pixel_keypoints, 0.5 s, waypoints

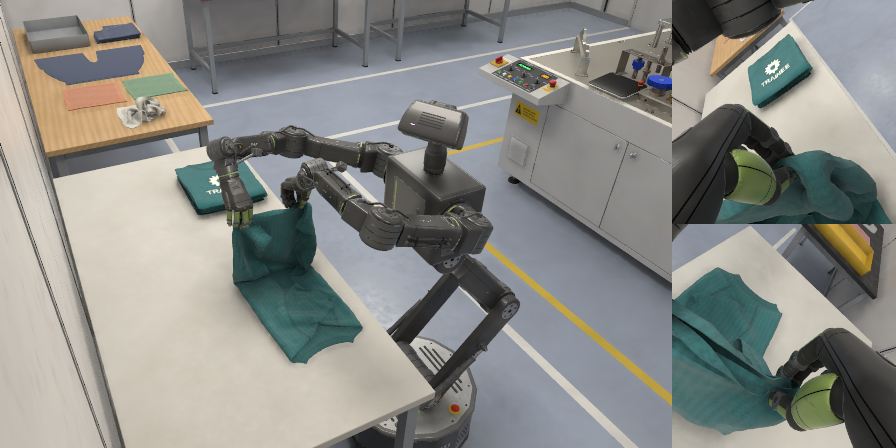R -273 -6 1728, -7 77 64, 52 58 -63, 0, tips 17 40 124, 21 57 126, 6 53 126, -13 47 121, -28 49 110. L -111 -59 1806, -6 76 64, 52 57 -64, 0, tips 16 -43 122, 21 -57 127, 3 -54 125, -13 -47 122, -28 -49 109. Base. Camera 1274, 2 -81 -58

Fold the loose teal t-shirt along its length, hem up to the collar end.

R416478483415522486417526489t504538479i499475487m499488493l500501500 L474451485473499489470492489t505466480i499526488m501512494r500500500l500500500 B500500500
